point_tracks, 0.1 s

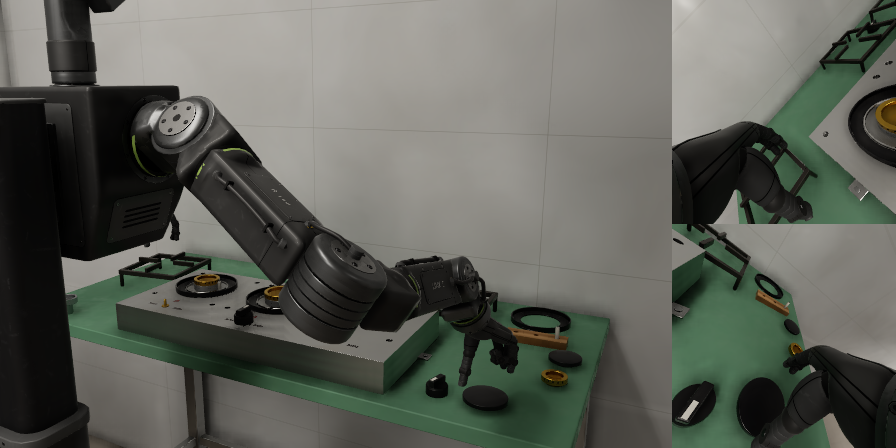R 245 243 1017, 1 97 22, 85 -13 51, 81, tips 13 -10 103, 20 89 104, 5 89 105, -8 34 55, -18 33 50. L -424 37 1508, 1 98 22, -60 18 -78, 68, tips 13 1 105, 20 -79 105, 5 -79 105, -8 -34 55, -18 -33 50. Base. Camera 521, -1 -97 -22
0: (487.8, 302.2, 0.991)
1: (461.7, 379.6, 0.992)
2: (506.6, 364.2, 1.043)
3: (0.013, -0.010, 0.103)
4: (0.020, 0.089, 0.104)
5: (0.005, 0.089, 0.105)
6: (-0.008, 0.034, 0.055)
7: (-0.018, 0.033, 0.050)
10: (156.6, 189.3, 1.482)
11: (145.0, 241.9, 1.474)
12: (174.7, 234.6, 1.543)
13: (0.013, 0.001, 0.105)
14: (0.020, -0.079, 0.105)
15: (0.005, -0.079, 0.105)
16: (-0.008, -0.034, 0.055)
17: (-0.018, -0.033, 0.050)
base: (0.000, 0.000, 0.000)

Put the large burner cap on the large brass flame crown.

0: (488.2, 309.9, 0.993)
1: (462.2, 387.0, 0.994)
2: (506.9, 371.3, 1.045)
7: (-0.017, 0.033, 0.049)
10: (156.6, 189.3, 1.482)
11: (144.9, 241.9, 1.474)
12: (174.8, 234.6, 1.543)
14: (0.020, -0.080, 0.105)
15: (0.005, -0.080, 0.105)
17: (-0.018, -0.033, 0.049)
